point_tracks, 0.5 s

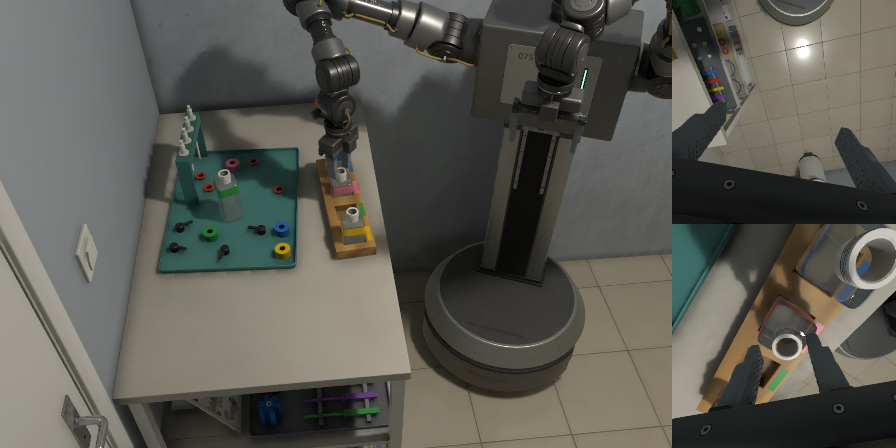R 10 -144 1820, 4 71 70, 58 -59 56, 45. L 417 -168 1407, 4 71 71, 94 22 -27, 110. Base. Camera 1289, -4 -71 -71
0: (337.2, 130.7, 1.736)
1: (331.7, 174.5, 1.802)
2: (346.0, 161.1, 1.838)
10: (552.9, 89.4, 1.322)
11: (575.1, 145.7, 1.390)
12: (509.5, 133.5, 1.425)
base: (0.000, 0.000, 0.000)

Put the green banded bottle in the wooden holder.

0: (293.2, 121.3, 1.690)
1: (289.3, 166.4, 1.757)
2: (304.7, 152.6, 1.793)
10: (553.1, 89.2, 1.322)
11: (575.3, 145.5, 1.390)
12: (509.7, 133.3, 1.425)
